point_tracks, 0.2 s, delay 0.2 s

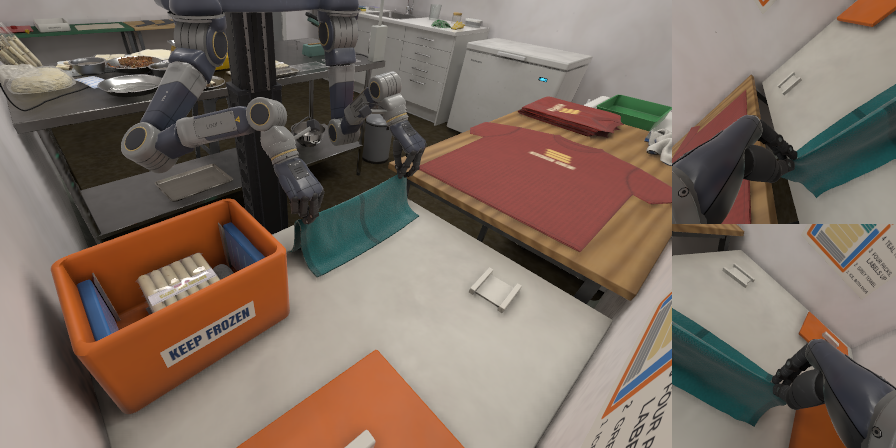R -62 -15 764, -3 80 61, 66 47 -58, 0, tips 16 37 125, 24 48 125, 6 47 124, -10 43 56, -22 42 51. L 190 -145 947, -3 79 61, -66 -47 58, 0, tips 15 -38 125, 27 -48 125, 7 -52 126, -10 -42 56, -22 -42 51. Base. Camera 597, 5 -78 -62
0: (306.4, 169.5, 0.691)
1: (305.1, 214.3, 0.770)
2: (310.5, 218.3, 0.758)
3: (0.016, 0.037, 0.125)
4: (0.024, 0.048, 0.125)
5: (0.006, 0.047, 0.124)
6: (-0.010, 0.043, 0.056)
7: (-0.022, 0.042, 0.051)
10: (408.7, 131.3, 0.874)
11: (399.1, 170.6, 0.952)
12: (404.7, 173.3, 0.941)
13: (0.015, -0.038, 0.125)
14: (0.027, -0.048, 0.125)
15: (0.007, -0.052, 0.126)
16: (-0.010, -0.042, 0.056)
17: (-0.022, -0.042, 0.051)
base: (0.000, 0.000, 0.000)

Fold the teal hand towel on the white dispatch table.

0: (297.2, 144.3, 0.687)
1: (296.4, 191.8, 0.766)
2: (301.7, 195.6, 0.754)
3: (0.019, 0.067, 0.110)
4: (0.019, 0.033, 0.118)
5: (0.005, 0.035, 0.117)
7: (-0.021, 0.042, 0.051)
10: (403.1, 111.3, 0.866)
11: (393.8, 152.5, 0.945)
12: (399.2, 155.1, 0.934)
13: (0.019, -0.072, 0.109)
14: (0.019, -0.034, 0.118)
15: (0.005, -0.037, 0.117)
16: (-0.010, -0.043, 0.056)
17: (-0.021, -0.041, 0.051)
